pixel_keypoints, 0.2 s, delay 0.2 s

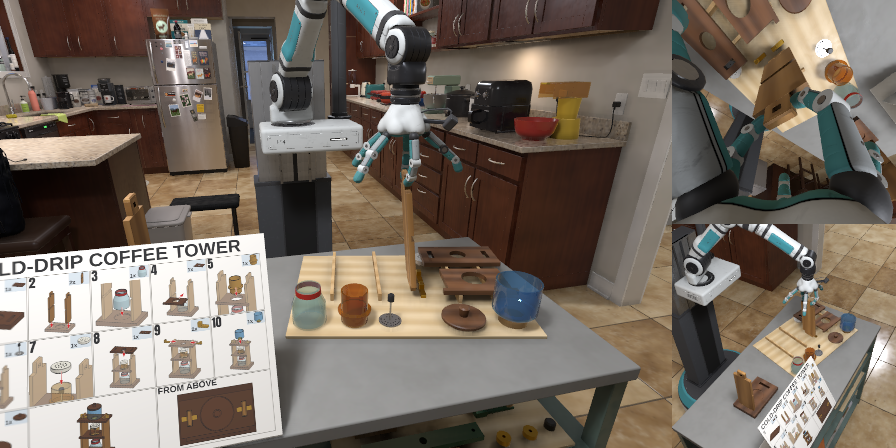R 140 -103 826, 1 93 37, -100 1 2, 158, tips 0 -118 127, 25 -9 148, 69 95 129, -69 95 129, -25 -9 148. Base. Camera 502, -2 -93 -37

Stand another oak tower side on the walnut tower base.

R566330494604416494522418494i485501494m500500500r500500500l514501494 B500500500
